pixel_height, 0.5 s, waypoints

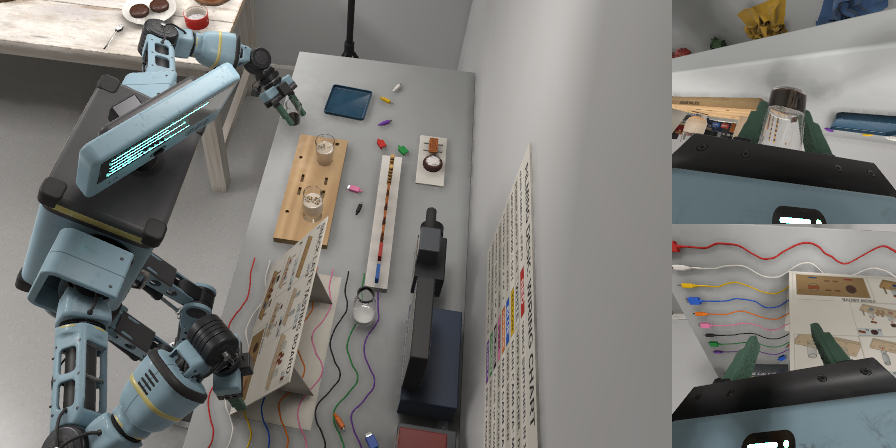R -163 1257 517, 13 99 0, -11 1 99, 72. L -90 1458 1493, 58 67 -46, 63 0 78, 46. Base. Camera 1492, 2 80 59, 100 -2 0

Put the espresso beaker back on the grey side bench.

R239385235 L295118027500500500518 B500500500
